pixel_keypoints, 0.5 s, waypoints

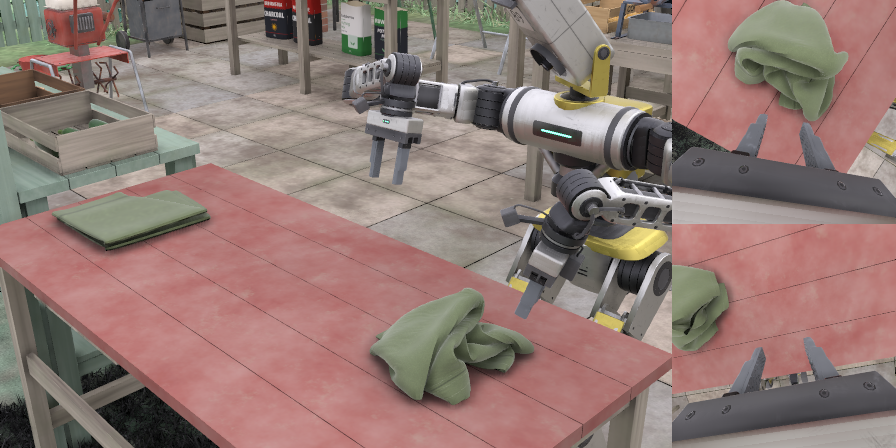R 100 -98 1662, -14 96 22, -66 -26 70, 54. L 310 125 1341, -26 81 53, 48 -37 80, 46. Base. Camera 1609, -3 -91 -40

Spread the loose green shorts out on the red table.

R558336500 L716578493699648496677672503 B500500500
